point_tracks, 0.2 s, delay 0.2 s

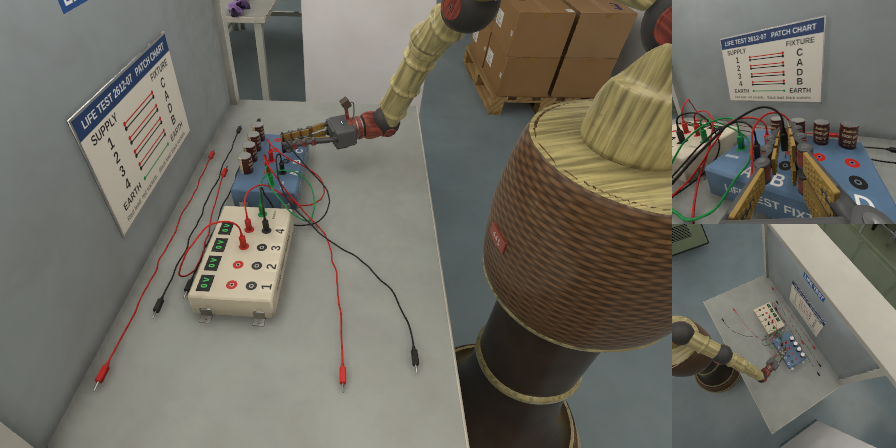R -126 -220 1138, -96 24 -16, -28 -65 70, 11. Base. Camera 730, 0 -73 -68
0: (330.8, 132.4, 1.157)
1: (289.3, 144.5, 1.127)
2: (287.0, 138.6, 1.149)
base: (0.000, 0.000, 0.000)

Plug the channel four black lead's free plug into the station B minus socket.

0: (331.3, 133.7, 1.159)
1: (289.5, 144.8, 1.133)
2: (288.0, 141.0, 1.147)
